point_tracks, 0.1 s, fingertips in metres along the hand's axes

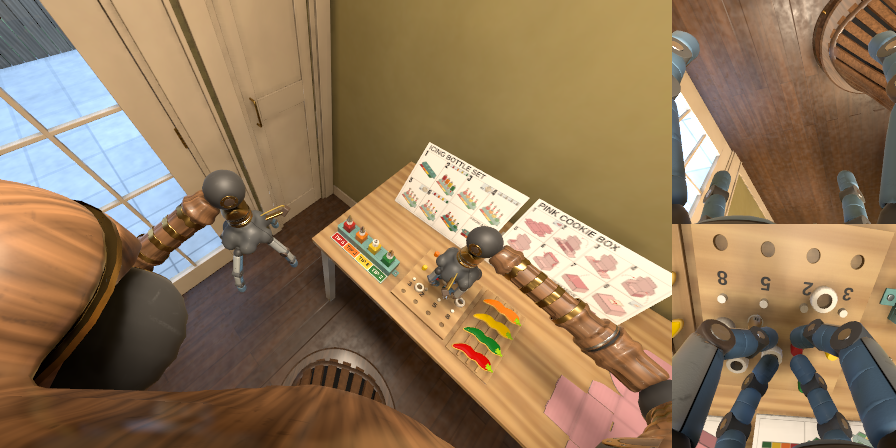R 376 203 864, -1 56 83, -10 -83 55, 25, tips 0 -22 179, 22 0 179, 0 23 179, -22 0 179. L -229 88 744, 0 56 83, 96 24 -16, 195, tips 0 110 179, 110 0 179, 0 -110 179, -110 0 179. Base. Camera 935, 0 -56 -83
0: (456.9, 267.0, 0.765)
1: (444.8, 287.2, 0.852)
2: (440.5, 274.9, 0.877)
3 thumb: (0.000, -0.022, 0.179)
4 index: (0.022, 0.000, 0.179)
5 middle: (0.000, 0.023, 0.179)
6 ring: (-0.022, 0.000, 0.179)
10: (247.0, 230.8, 0.645)
11: (292.0, 261.6, 0.727)
12: (227.1, 243.3, 0.762)
13 thumb: (0.000, 0.110, 0.179)
14 index: (0.110, 0.000, 0.179)
15 middle: (0.000, -0.110, 0.179)
16 ring: (-0.110, 0.000, 0.179)
base: (0.000, 0.000, 0.000)

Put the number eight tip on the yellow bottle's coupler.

0: (463.9, 274.5, 0.772)
1: (451.7, 293.9, 0.858)
2: (447.0, 281.7, 0.883)
3 thumb: (0.000, -0.021, 0.179)
5 middle: (0.000, 0.022, 0.179)
10: (247.1, 230.9, 0.645)
11: (292.1, 261.6, 0.727)
12: (227.1, 243.3, 0.762)
